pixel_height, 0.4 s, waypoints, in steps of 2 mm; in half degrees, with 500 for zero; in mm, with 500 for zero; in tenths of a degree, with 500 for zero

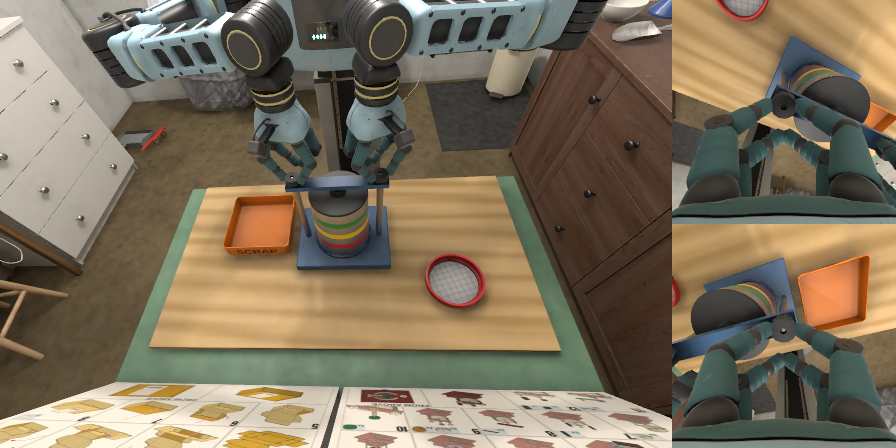R -109 383 405, 0 100 0, -96 0 29, 19, tips 19 -18 131, 19 17 131, -19 6 127, -19 -5 127. L 34 382 399, 0 100 0, -92 0 -39, 19, tips 19 17 131, 19 -18 131, -19 -5 127, -19 5 127. Base. Camera 1404, -8 81 59, 100 9 0

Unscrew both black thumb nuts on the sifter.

R284170511499376500485t500517494i501474488m500487493r500514492 L369171511499376500486t500482492i500528486m500513493r500486492 B500500500
